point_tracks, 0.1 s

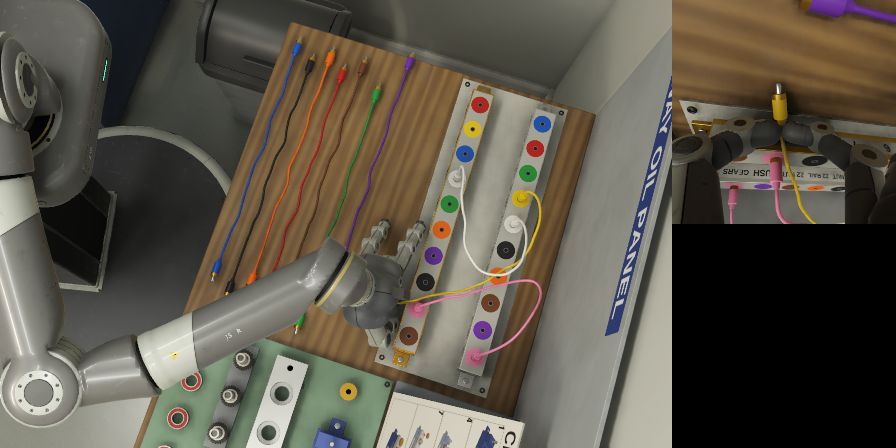R 95 128 1403, 37 21 90, 14 -98 17, 0, tips 0 -15 159, 30 124 157, 0 8 161, -30 124 157. Base. Camera 1408, 0 -23 -97
0: (368.5, 291.0, 1.294)
1: (392.5, 307.5, 1.401)
2: (394.1, 295.3, 1.404)
3: (0.000, -0.015, 0.159)
4: (0.030, 0.124, 0.157)
5: (0.000, 0.008, 0.161)
6: (-0.030, 0.124, 0.157)
base: (0.000, 0.000, 0.000)

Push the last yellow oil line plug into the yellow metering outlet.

0: (368.6, 291.0, 1.293)
1: (392.6, 307.5, 1.400)
2: (394.1, 295.3, 1.404)
3: (0.000, -0.012, 0.158)
4: (0.030, 0.125, 0.157)
5: (0.000, 0.005, 0.159)
6: (-0.030, 0.125, 0.157)
